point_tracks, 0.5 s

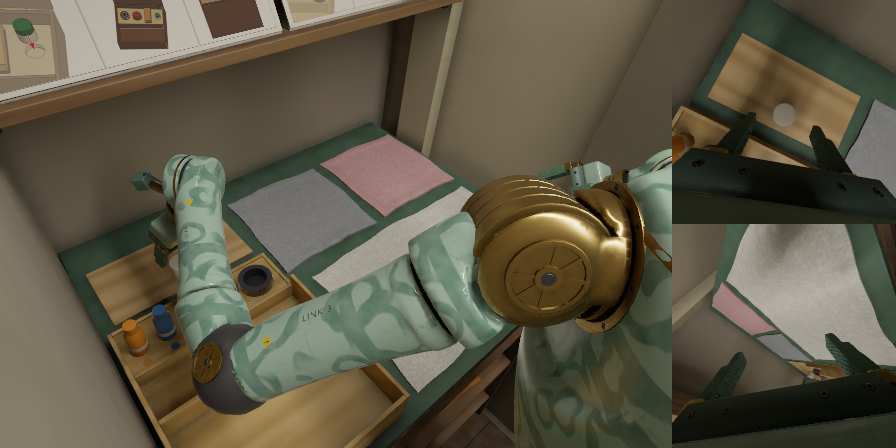R 370 -22 807, -61 20 76, 3 97 -24, 110. L -283 41 805, -38 48 79, 57 -55 61, 75. Base. Camera 1495, 4 -72 -69
0: (609.3, 194.3, 0.716)
1: (533.2, 177.1, 0.823)
2: (542.7, 245.9, 0.792)
10: (187.1, 212.3, 0.710)
11: (199.4, 230.8, 0.834)
12: (158.2, 261.1, 0.776)
base: (0.000, 0.000, 0.000)

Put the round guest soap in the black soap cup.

10: (188.3, 229.6, 0.756)
11: (196.0, 246.4, 0.875)
12: (163.6, 271.2, 0.826)
